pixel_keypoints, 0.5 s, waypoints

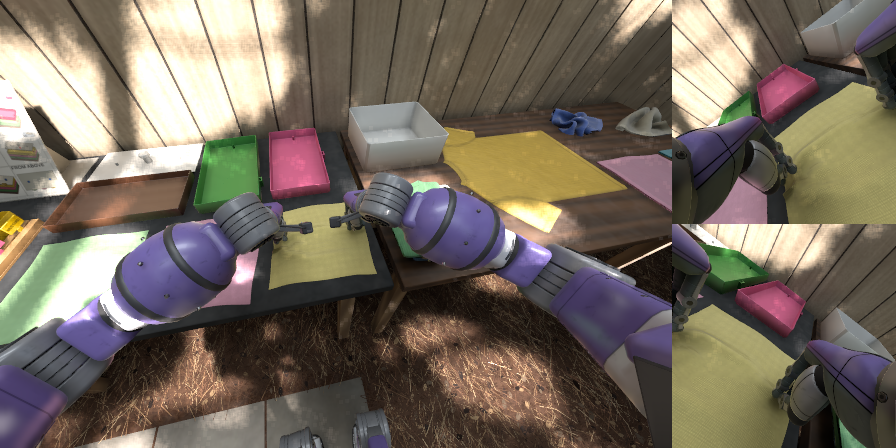R 43 5 568, 0 61 79, -20 -77 60, 0, tips 13 42 119, 23 46 124, 2 49 125, -13 51 122. L -134 33 542, 0 60 80, 20 78 -59, 0, tips 14 -51 117, 25 -45 124, 6 -37 117, -12 -51 122. Base. Camera 482, 0 -63 -78

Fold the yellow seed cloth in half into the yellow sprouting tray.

R519451502522528453511479547t501452504i500554502m501551502r501546500 L432470504445548454443494548t497557504i500446502m493444511r498454500
